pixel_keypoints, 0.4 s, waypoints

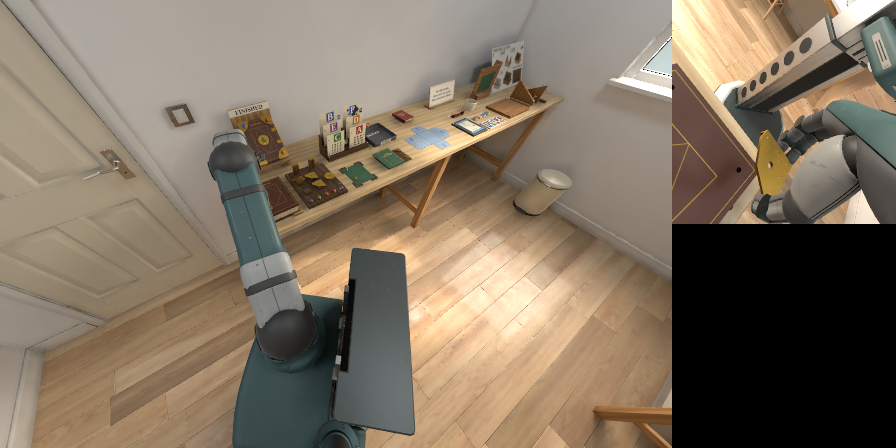R -302 -70 898, -22 60 77, 62 70 -36, 46, tips 16 16 124, 24 78 125, 6 77 125. Base. Head -82 52. Camera 774, 0 -62 -79

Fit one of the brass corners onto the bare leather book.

R424447521423472518429485522t501511499i499494500m500495499 B500500500 E501500
